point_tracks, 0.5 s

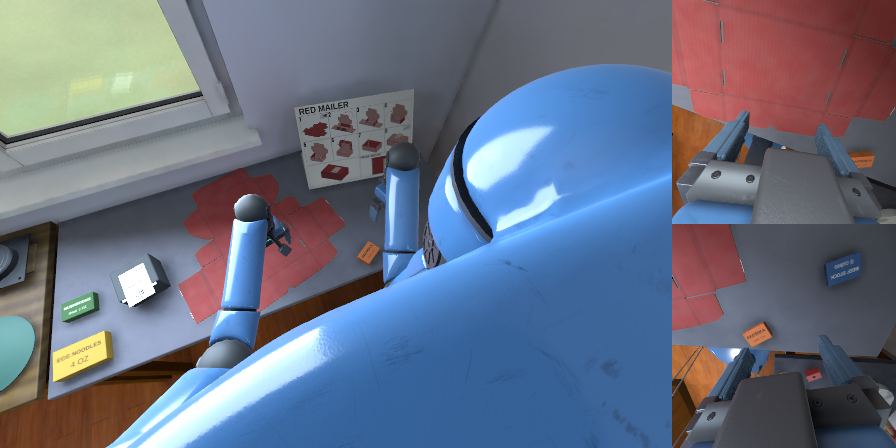R 155 -48 847, 0 46 89, 80 -53 28, 94. L -189 73 835, 0 46 89, 80 -53 28, 94. Base. Head -37 62. Camera 911, 0 -46 -89
0: (393.8, 183.5, 0.741)
1: (371.9, 216.8, 0.831)
2: (400.4, 197.4, 0.863)
10: (261.9, 229.6, 0.729)
11: (287.5, 237.2, 0.851)
12: (254.3, 258.4, 0.819)
base: (0.000, 0.000, 0.000)
head: (-0.639, 1.088)

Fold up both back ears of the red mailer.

0: (391.1, 192.1, 0.776)
1: (370.4, 223.2, 0.866)
2: (397.8, 204.3, 0.898)
10: (265.2, 236.3, 0.763)
11: (289.4, 242.6, 0.885)
12: (257.6, 263.1, 0.854)
